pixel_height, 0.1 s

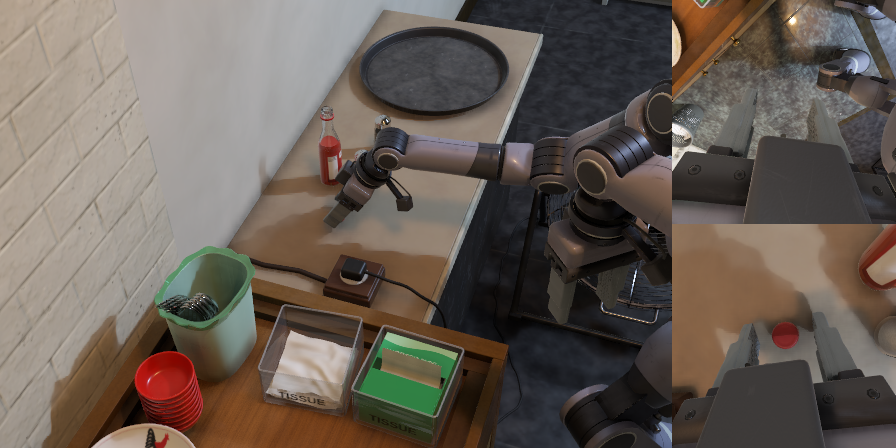R -55 1170 1251, -50 85 17, 34 1 94, 55. L 248 783 666, 0 100 -1, 95 0 33, 52. Camera 1194, -3 69 72, 100 5 0

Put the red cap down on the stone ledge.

R337199047500500500500 L582300410
